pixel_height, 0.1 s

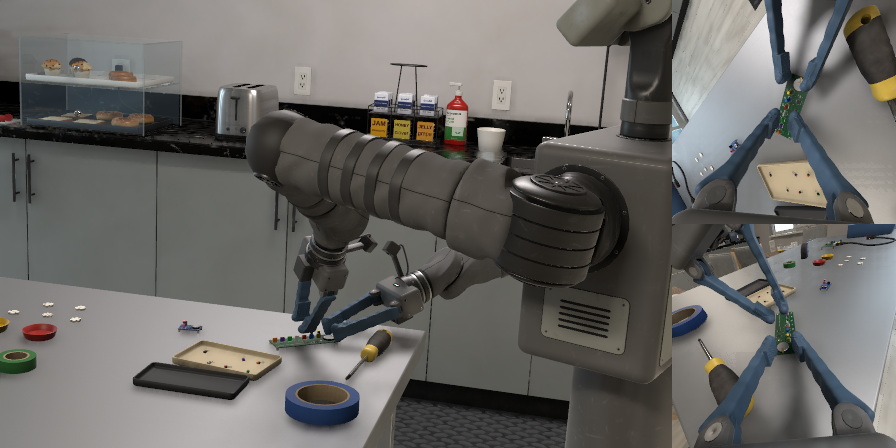R 27 590 1732, -84 33 -42, -45 0 89, 24. L -27 566 1694, -20 88 43, 44 47 -76, 13. Camera 615, 1 22 97, 100 -5 0

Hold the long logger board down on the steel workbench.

R334326026501502499500 L279320059490458477495
